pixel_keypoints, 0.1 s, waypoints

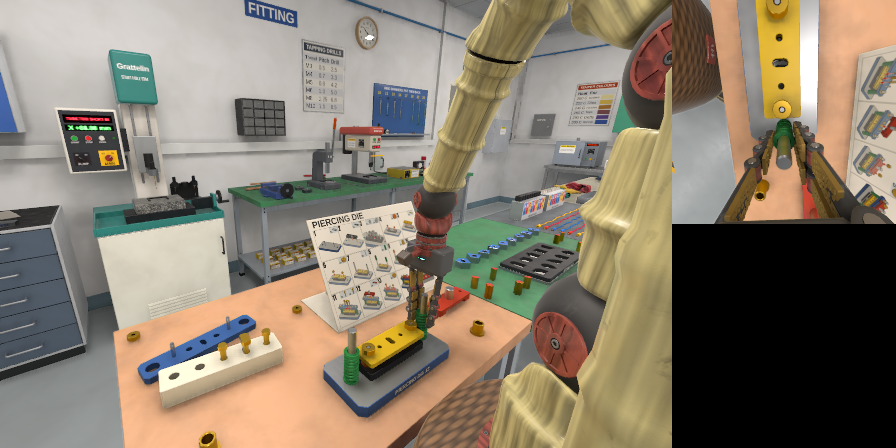R 205 214 710, -1 96 30, -61 -24 76, 29. Base. Camera 496, 1 -96 -29

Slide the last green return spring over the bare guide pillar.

R590565501596644493575626506 B501500500
